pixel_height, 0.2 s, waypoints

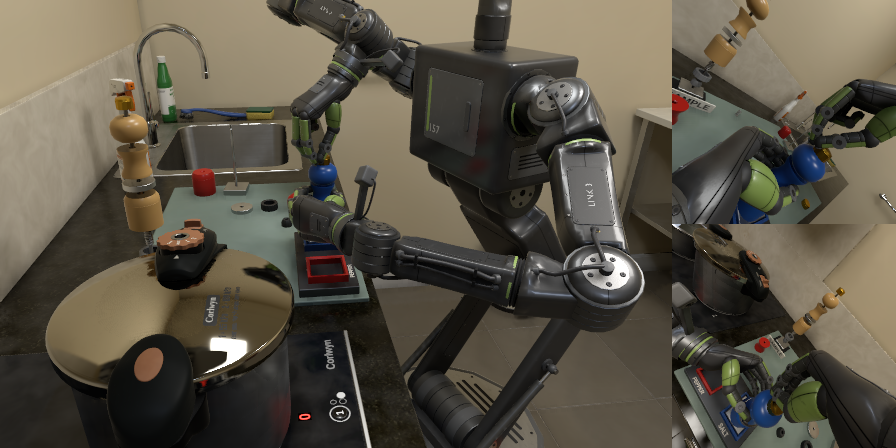R -34 288 858, -3 100 1, -87 -2 -49, 0, tips 28 49 119, 25 55 125, 7 49 122, -10 43 56, -22 42 51. L -30 359 856, 9 9 99, 100 2 -9, 29, tips 15 -23 124, 22 -66 126, 4 -68 126, -11 -71 121, -27 -68 109. Base. Camera 487, 0 44 90, 100 0 0

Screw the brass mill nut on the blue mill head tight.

R316156198501499499500t492517491i496485494m499493497r500500500l501499501 L319194126501499499485t504469490i499517494m500511496r500504499l499503500 B500500500
